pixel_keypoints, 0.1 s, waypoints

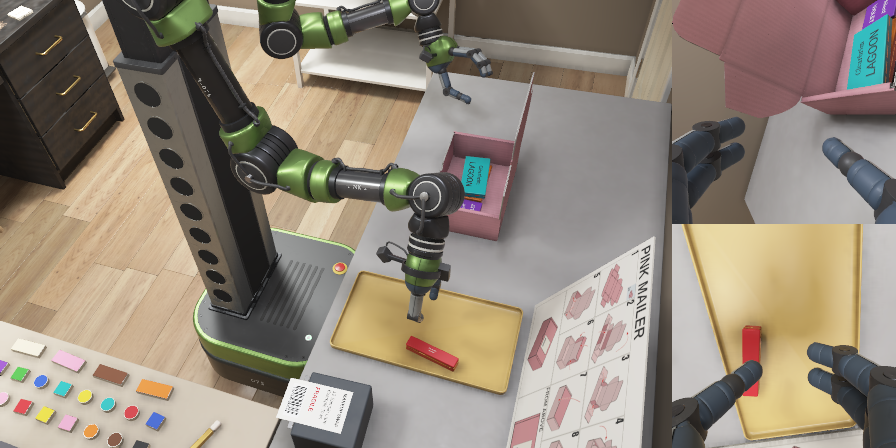R 160 147 1186, 10 64 77, 38 -74 56, 36, tips 0 -26 145, 12 27 146, -12 27 146. L 324 -324 1507, 65 70 -28, -39 63 67, 63, tips 0 41 145, 12 -40 146, -12 -40 146. Base. Camera 1096, -9 -66 -75

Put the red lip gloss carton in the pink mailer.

R581582484572660483588622484t500498500i500500500m500500500 L601243500626314501647269498i500500500m500500500 B500500500
